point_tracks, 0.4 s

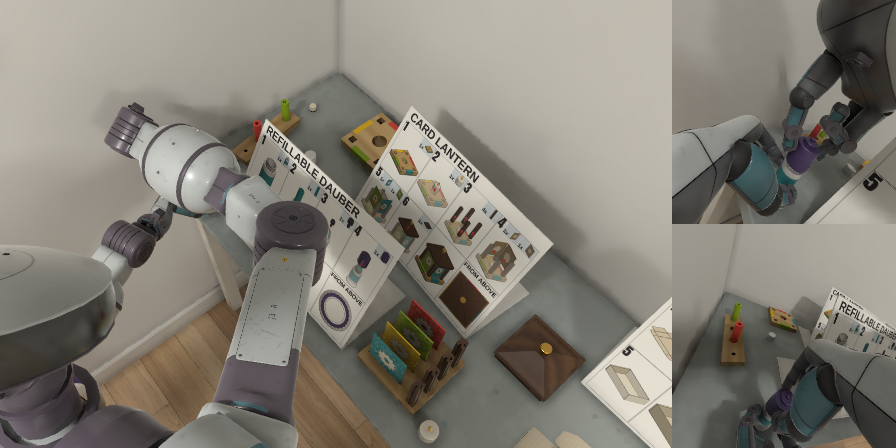R -289 -104 1350, 1 51 86, 98 -19 10, 20, tips 21 30 153, 22 86 155, 9 56 79. L -296 -63 1407, 80 -1 60, 37 79 -49, 15, tips 23 -34 153, 24 -83 155, 9 -56 79. Base. Camera 1191, 0 -53 -85
0: (199.9, 146.0, 1.247)
1: (202.3, 179.8, 1.348)
2: (219.6, 176.7, 1.352)
3: (0.021, 0.030, 0.153)
4: (0.022, 0.086, 0.155)
5: (0.009, 0.056, 0.079)
10: (164.7, 195.9, 1.336)
11: (214.9, 202.6, 1.399)
12: (211.1, 191.5, 1.416)
13: (0.023, -0.034, 0.153)
14: (0.024, -0.083, 0.155)
15: (0.009, -0.056, 0.079)
base: (0.000, 0.000, 0.000)

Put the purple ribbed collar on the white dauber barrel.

0: (200.8, 145.8, 1.247)
1: (203.8, 184.5, 1.341)
2: (218.7, 171.8, 1.359)
3: (0.022, 0.025, 0.153)
4: (0.021, 0.092, 0.154)
5: (0.009, 0.055, 0.084)
10: (165.0, 195.9, 1.336)
11: (214.4, 200.2, 1.403)
12: (212.2, 193.9, 1.413)
13: (0.024, -0.056, 0.147)
14: (0.027, -0.059, 0.147)
15: (0.009, -0.055, 0.079)
